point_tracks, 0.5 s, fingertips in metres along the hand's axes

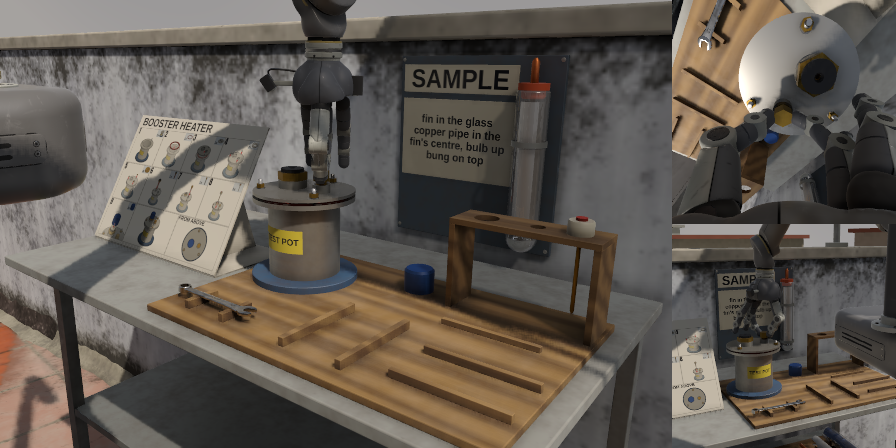R -23 -97 1021, -2 96 28, 8 -28 96, 18, tips 0 -23 176, 30 97 176, 0 18 178, -30 95 176. Base. Camera 385, 0 -97 -26
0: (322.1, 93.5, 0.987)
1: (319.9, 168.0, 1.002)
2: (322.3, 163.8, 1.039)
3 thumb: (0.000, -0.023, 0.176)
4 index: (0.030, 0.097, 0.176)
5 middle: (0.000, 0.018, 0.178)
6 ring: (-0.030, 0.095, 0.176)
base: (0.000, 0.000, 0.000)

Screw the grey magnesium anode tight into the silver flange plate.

0: (322.3, 93.8, 0.986)
1: (314.4, 166.6, 1.016)
2: (327.4, 165.9, 1.024)
3 thumb: (0.000, -0.008, 0.170)
5 middle: (0.000, -0.004, 0.169)
